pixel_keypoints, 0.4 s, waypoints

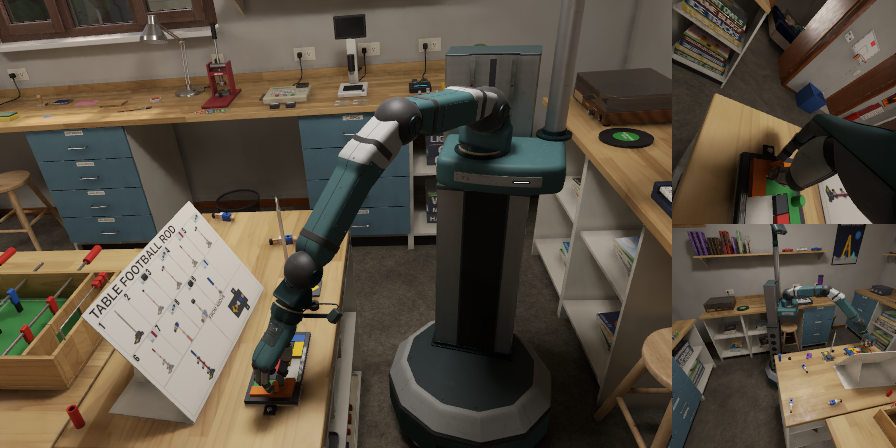R -120 316 990, 2 84 55, -64 43 -64, 2, tips 15 35 125, 16 60 125, 7 44 69. Base. Camera 1608, -9 -86 -51

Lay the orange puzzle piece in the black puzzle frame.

R434677502442736500436744504t500502500i500497500m500500501 B500500500
